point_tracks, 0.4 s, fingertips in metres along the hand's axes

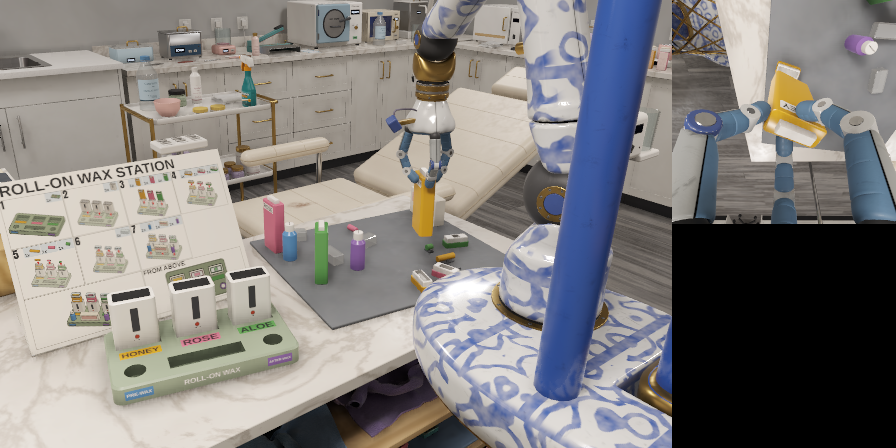R 171 -88 1152, 0 92 39, -11 -39 92, 28, tips 0 -22 145, 19 11 146, -19 11 146. Base. Camera 622, 1 -92 -39
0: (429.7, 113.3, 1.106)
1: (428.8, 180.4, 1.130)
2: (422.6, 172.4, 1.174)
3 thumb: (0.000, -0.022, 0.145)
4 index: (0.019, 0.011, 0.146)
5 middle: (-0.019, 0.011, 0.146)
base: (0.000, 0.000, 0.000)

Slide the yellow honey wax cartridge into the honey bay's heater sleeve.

0: (430.1, 113.1, 1.106)
1: (428.1, 178.8, 1.137)
2: (423.9, 173.3, 1.168)
3 thumb: (0.000, -0.012, 0.141)
4 index: (0.004, 0.004, 0.140)
5 middle: (-0.004, 0.003, 0.139)
base: (0.001, 0.081, -0.002)
